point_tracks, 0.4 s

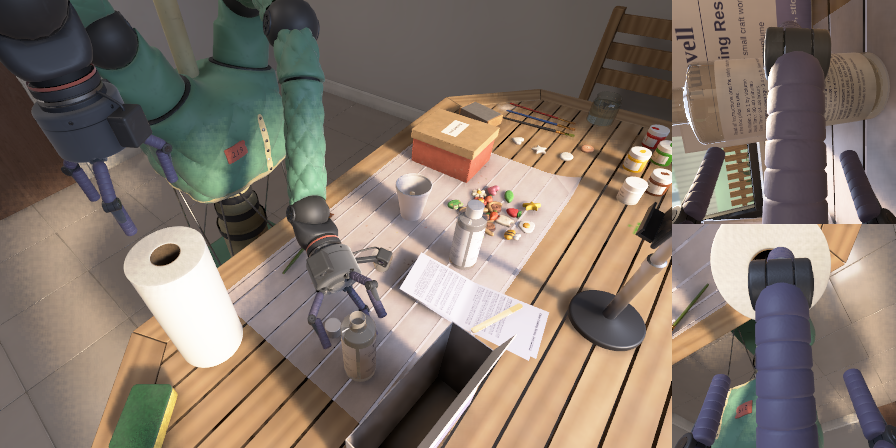R -261 -27 505, 7 71 70, -66 55 -50, 102. L 41 173 612, 38 79 -47, -49 61 62, 102. Camera 624, -6 -71 -70
0: (86.0, 118.8, 0.421)
1: (174.5, 178.7, 0.535)
2: (87.1, 228.7, 0.474)
10: (332.3, 268.2, 0.669)
11: (341.7, 349.1, 0.650)
12: (383.6, 315.3, 0.574)

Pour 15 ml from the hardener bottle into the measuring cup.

0: (85.9, 118.7, 0.421)
1: (174.5, 178.5, 0.535)
2: (87.1, 228.6, 0.474)
10: (339.8, 283.7, 0.648)
11: (349.6, 367.6, 0.629)
12: (394.2, 335.2, 0.553)
